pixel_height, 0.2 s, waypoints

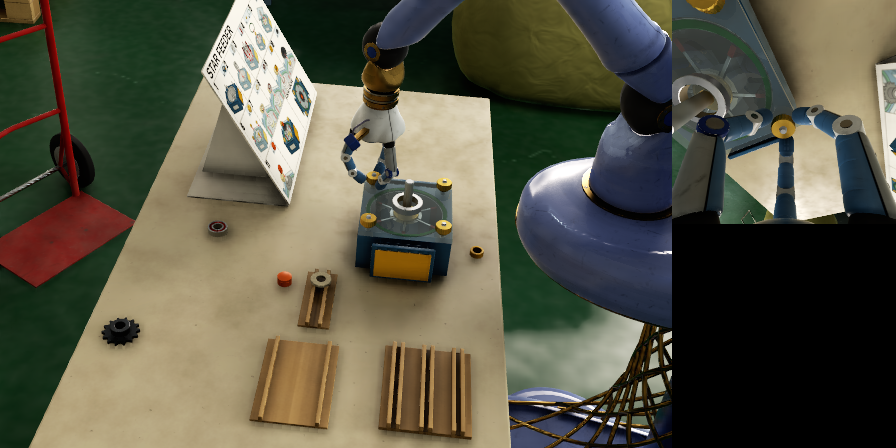R 102 886 1283, -1 100 -1, -48 1 88, 28, tips 0 -23 145, 19 8 145, -18 14 146. Base. Camera 980, 3 61 79, 100 -4 0

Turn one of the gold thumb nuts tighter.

R372174096500500500499t500501501i500499500m500500500 B500500500
